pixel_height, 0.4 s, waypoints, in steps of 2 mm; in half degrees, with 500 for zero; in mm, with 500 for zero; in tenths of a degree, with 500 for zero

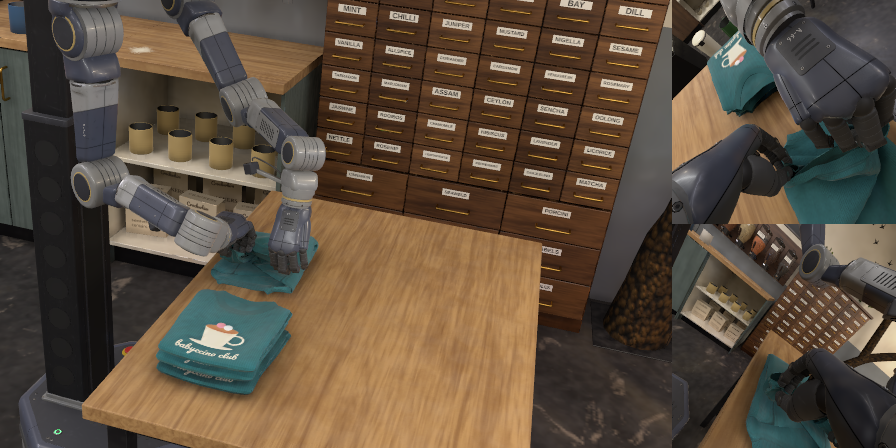R -152 788 1430, 11 90 42, 23 -44 87, 0, tips 15 44 122, 21 59 126, 4 58 125, -13 52 122, -28 54 109. L -33 788 1401, 10 91 40, 23 -41 88, 0, tips 15 -45 122, 21 -59 125, 4 -55 124, -13 -52 122, -28 -54 109. Base. Camera 1642, 4 44 90, 100 -9 0

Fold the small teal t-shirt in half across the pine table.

R227253423t502514494i500487496m501495497r500500500l500500500 L283265424t502485493i500512495m500504498r500500500l500500500 B500500500
